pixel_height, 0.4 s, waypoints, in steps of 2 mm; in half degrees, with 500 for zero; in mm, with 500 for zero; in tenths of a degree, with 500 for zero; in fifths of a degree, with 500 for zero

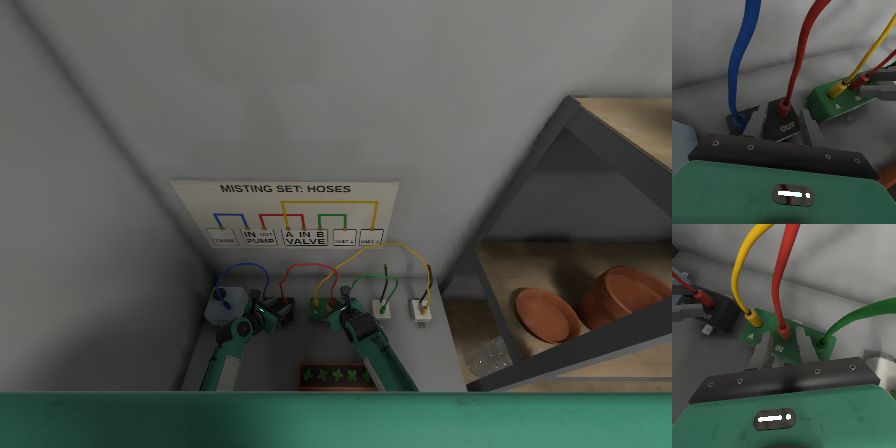R -7 836 353, -38 70 61, 85 0 52, 34. L -187 832 354, 40 63 66, 86 -2 -51, 46. Base. Head 0 49. Camera 1704, 0 76 65, 100 0 0

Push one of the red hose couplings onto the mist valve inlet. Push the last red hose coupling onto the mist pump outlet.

R347319467499497500500 L259319469500500499500 E501500
